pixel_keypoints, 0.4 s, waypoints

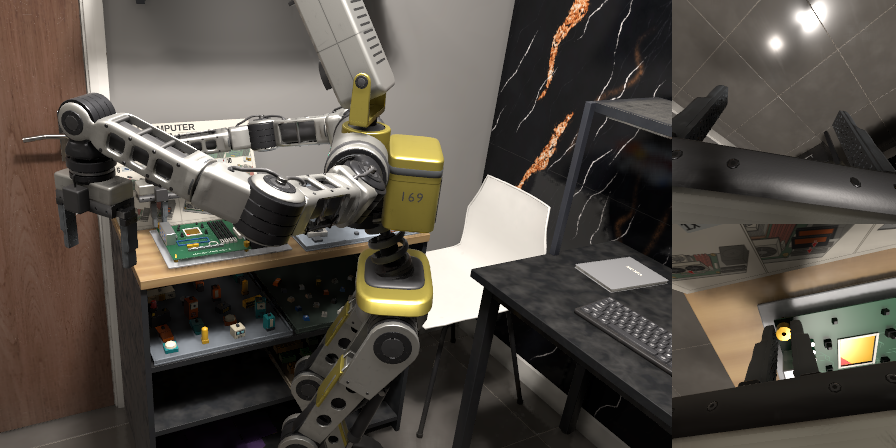R -490 -6 1749, -7 91 41, 88 -15 46, 15. L -366 38 977, -7 91 41, 89 24 -38, 110. Base. Camera 798, 7 -91 -41

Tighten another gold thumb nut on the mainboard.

R322435500320493506328497493 L258427500 B500500500
